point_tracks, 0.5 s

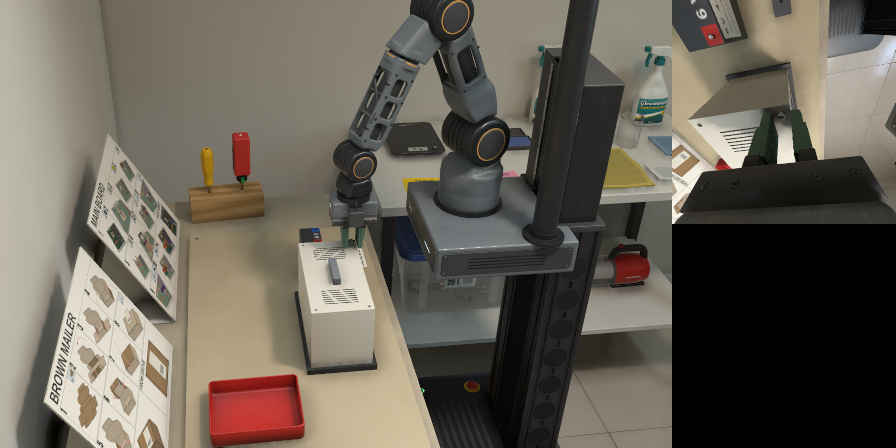R 34 32 1759, -2 86 51, 99 -5 13, 20. Base. Camera 1920, 2 -85 -52
0: (352.8, 189.0, 1.697)
1: (341.8, 238.6, 1.756)
2: (360.0, 237.6, 1.762)
base: (0.000, 0.000, 0.000)

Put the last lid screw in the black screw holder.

0: (352.8, 189.9, 1.698)
1: (346.4, 239.2, 1.759)
2: (355.5, 238.7, 1.761)
